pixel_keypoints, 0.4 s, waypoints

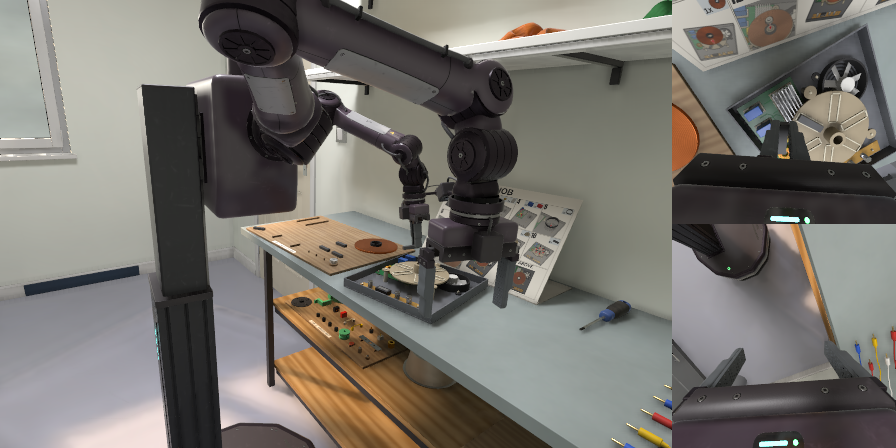R 182 112 553, -2 96 27, 96 -5 26, 110. L 245 57 1178, 9 98 15, 18 14 -97, 12. Base. Camera 466, 2 -96 -27

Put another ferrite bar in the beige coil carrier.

R635494501 L577468501580528504578526497 B502445517
